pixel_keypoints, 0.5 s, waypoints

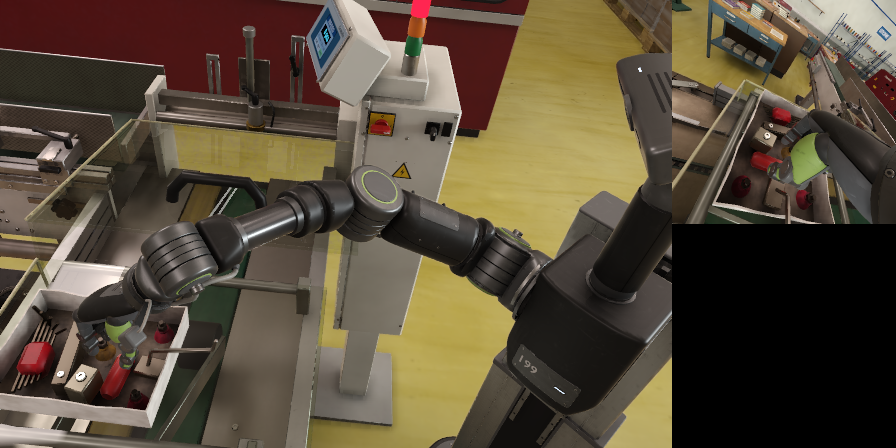R -302 171 699, -11 84 53, -93 -28 24, 23, tips 16 24 113, 18 76 113, 6 50 71, -12 46 64, -25 44 58. Camera 692, 8 -74 -67

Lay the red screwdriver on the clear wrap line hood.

R273621557296727552269709552t500500500i500500500m500500500r500500499l500500500
